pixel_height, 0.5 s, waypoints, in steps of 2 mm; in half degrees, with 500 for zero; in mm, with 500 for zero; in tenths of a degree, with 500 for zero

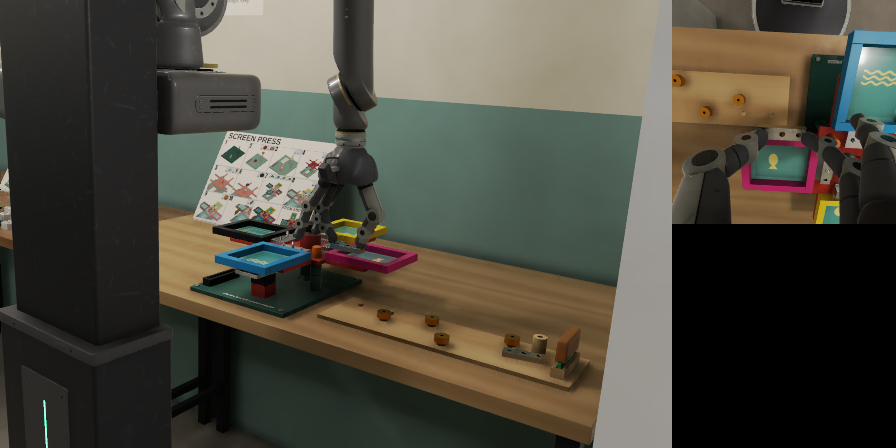R 37 315 1275, 1 100 -1, -83 2 56, 44, tips 0 -34 175, 30 95 176, 0 34 178, -30 94 176. Base. Camera 1267, 1 22 97, 100 -5 0

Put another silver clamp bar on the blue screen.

R303217482501499501485t500510497i500500500m500486496r500500499
